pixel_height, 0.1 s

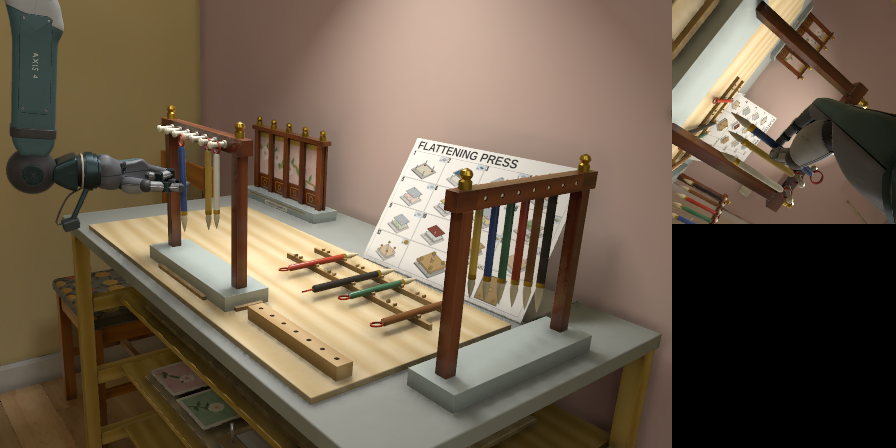R -265 254 1089, 98 9 -17, 18 -3 98, 0, tips 16 36 124, 16 57 126, 6 45 63. Base. Camera 462, 1 28 96, 100 -5 0

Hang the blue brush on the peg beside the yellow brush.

R180184208t502512496i502488496m500500500
